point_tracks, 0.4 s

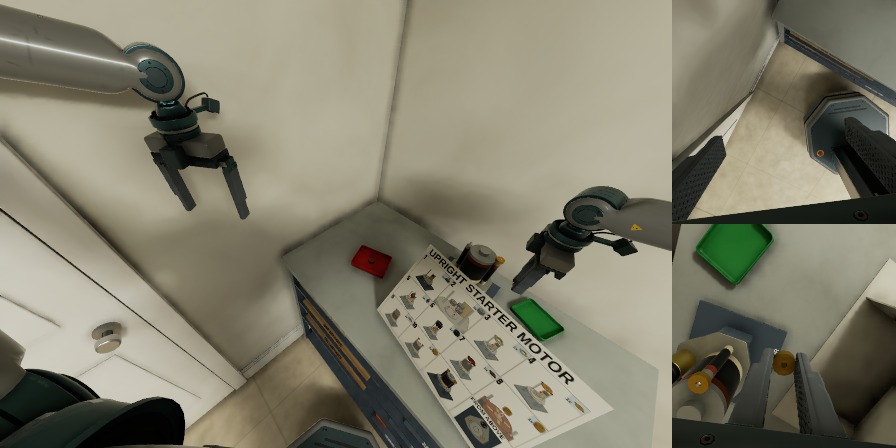R 489 161 597, 0 74 67, -60 54 -59, 23. L -274 -36 511, 0 74 68, 98 14 -16, 128. Base. Camera 1610, 0 -74 -68
0: (547.1, 254.5, 0.516)
1: (519.3, 278.0, 0.610)
2: (517.4, 289.2, 0.584)
10: (192.3, 158.1, 0.430)
11: (244.7, 211.5, 0.499)
12: (186.8, 203.0, 0.523)
base: (0.000, 0.000, 0.000)

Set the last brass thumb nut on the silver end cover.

0: (532.6, 234.3, 0.544)
1: (505.8, 261.5, 0.633)
2: (507.7, 267.2, 0.618)
10: (192.3, 158.3, 0.430)
11: (244.7, 211.7, 0.500)
12: (186.8, 203.1, 0.523)
